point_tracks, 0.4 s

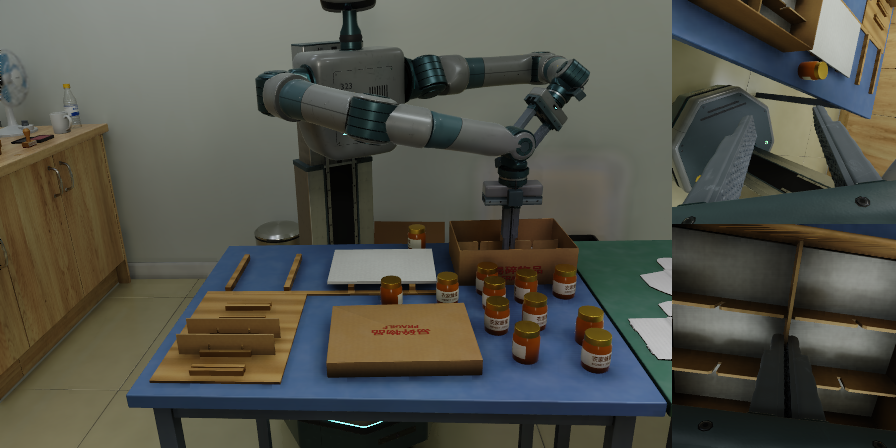R 417 59 1392, 5 94 35, 100 -1 -9, 2. L 487 -202 1569, -62 79 -2, -67 -54 -51, 58. Base. Camera 603, -5 -94 -35
0: (510.4, 200.5, 1.350)
1: (502.7, 247.6, 1.393)
2: (512.0, 247.5, 1.391)
10: (540.6, 114.3, 1.571)
11: (506.4, 140.0, 1.549)
12: (521.1, 157.4, 1.589)
base: (0.000, 0.000, 0.000)

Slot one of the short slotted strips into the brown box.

0: (510.2, 201.2, 1.352)
1: (500.1, 248.3, 1.395)
2: (514.4, 248.2, 1.392)
10: (540.7, 114.3, 1.571)
11: (506.5, 140.0, 1.549)
12: (521.1, 157.4, 1.589)
